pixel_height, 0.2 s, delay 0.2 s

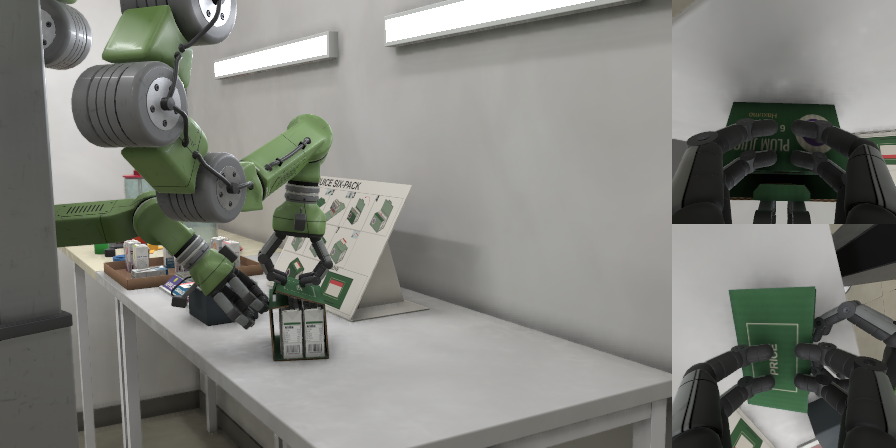R -82 275 1308, -13 99 -1, -99 -13 -8, 20, tips 18 -18 130, 18 18 131, -18 18 131, -18 -18 130. L -138 329 1303, 69 72 6, -8 0 100, 12, tips 18 14 131, 18 -14 130, -18 -15 130, -18 15 131. Base. Camera 387, 0 13 99, 100 2 0

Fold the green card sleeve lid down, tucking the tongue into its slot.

R293285110500500495500t500501500i500500501m500501500r500500500 L261316058500500500501t500501500i500500500m500501500r500499500 B500500500
